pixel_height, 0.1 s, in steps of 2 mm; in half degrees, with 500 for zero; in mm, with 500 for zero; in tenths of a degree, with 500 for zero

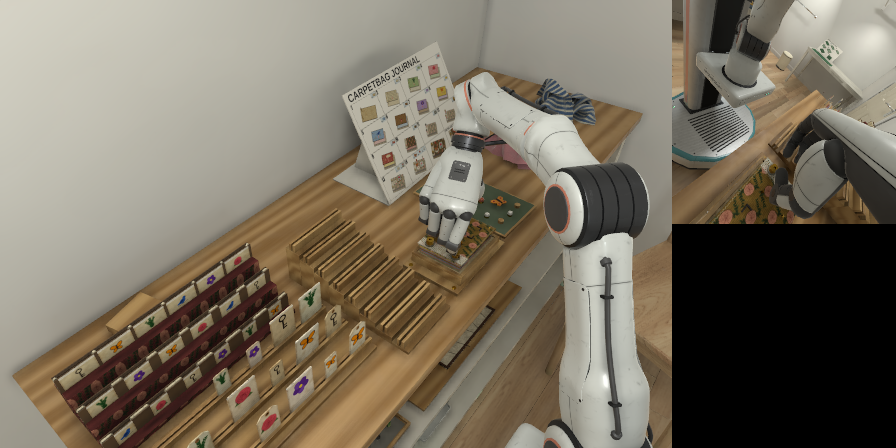R 225 733 796, -1 100 0, -41 0 -91, 10, tips 25 44 155, 25 89 157, 9 62 105, -14 57 94, -30 55 84. Base. Camera 1634, -2 65 76, 100 3 0

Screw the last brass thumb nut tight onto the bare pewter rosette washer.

R455241452500500500499t500500500i500500500m500500500l500500500 B500500500
